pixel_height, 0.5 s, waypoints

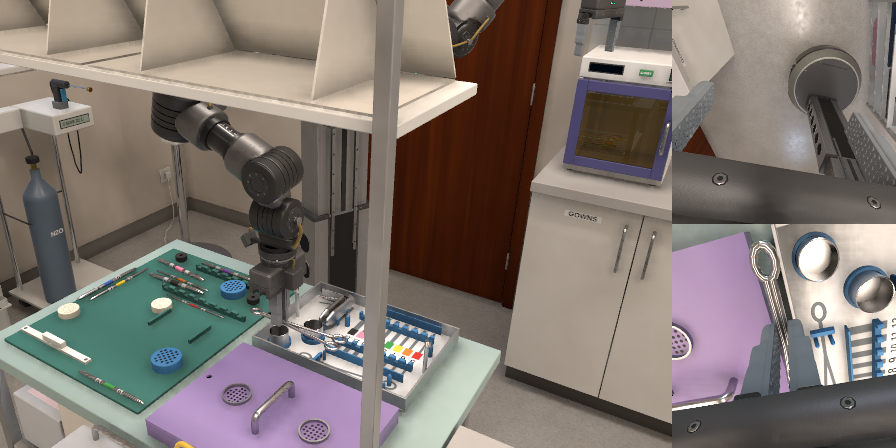R -97 650 954, 0 100 0, 53 0 85, 9. L 631 249 1520, 0 100 0, -83 0 -56, 110. Base. Camera 760, 1 43 90, 100 -1 0

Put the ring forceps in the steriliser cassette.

R328337071500500500491 L594048511 B500500500
